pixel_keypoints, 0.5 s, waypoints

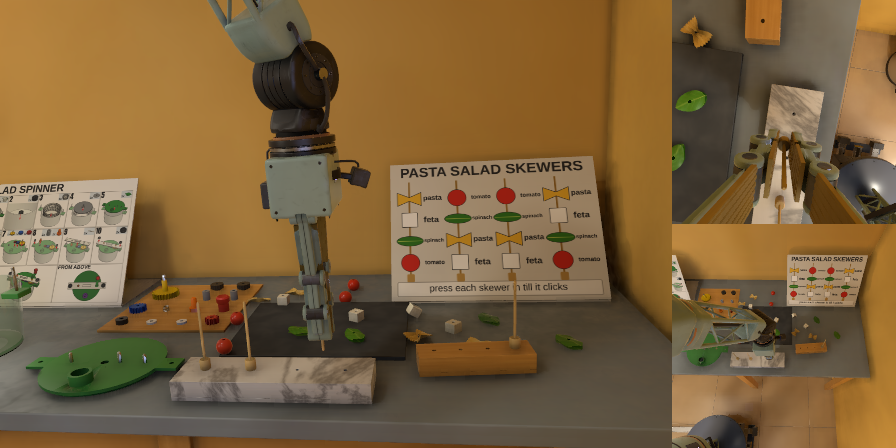R -22 138 800, 9 97 21, -13 22 -97, 14. Base. Camera 404, -6 -98 -21

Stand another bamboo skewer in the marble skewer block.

R450532497458649488456657506 B500500500
